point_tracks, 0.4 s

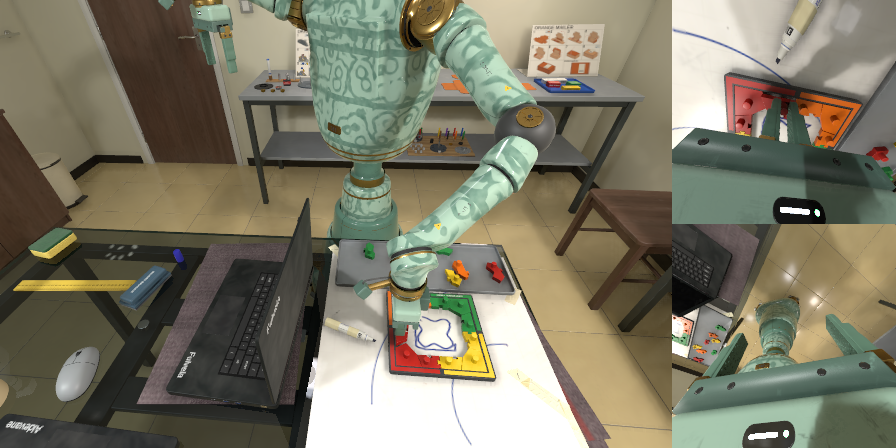R -285 -399 800, 3 78 63, -65 -46 60, 110. L 135 216 682, 3 78 62, 10 -62 78, 11. Base. Camera 1390, -3 -78 -63
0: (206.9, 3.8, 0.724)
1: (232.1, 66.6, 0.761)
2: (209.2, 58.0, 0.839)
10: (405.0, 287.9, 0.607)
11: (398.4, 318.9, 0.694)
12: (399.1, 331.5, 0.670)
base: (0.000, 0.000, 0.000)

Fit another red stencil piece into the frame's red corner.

0: (206.9, 3.8, 0.725)
1: (232.2, 66.6, 0.761)
2: (209.3, 58.0, 0.839)
10: (404.2, 289.3, 0.612)
11: (397.8, 320.8, 0.697)
12: (398.4, 331.7, 0.676)
